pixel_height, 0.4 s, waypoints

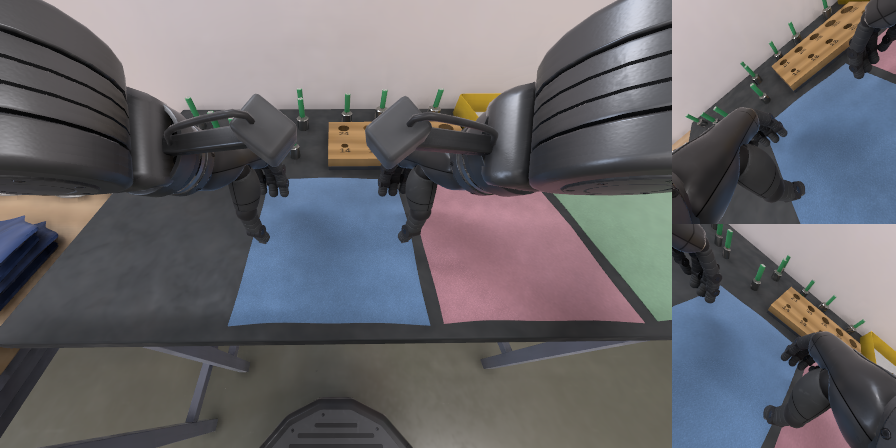R 84 237 209, -11 99 2, -15 -4 99, 67, tips 15 6 124, 21 88 125, 4 88 125, -13 89 122, -27 87 110. L -91 238 208, 11 99 2, -13 3 -99, 67, tips 15 -6 125, 21 -88 126, 4 -88 125, -13 -88 122, -27 -90 109. Base. Head 0 31. Camera 297, 0 79 61, 100 0 0

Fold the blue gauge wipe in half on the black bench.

R388226017500500500501t500500500i500500500m500500500r500500500l499504499 L276228016501499500501t500500500i500500500m500500500r500500500l500500500 B500500500 E500499
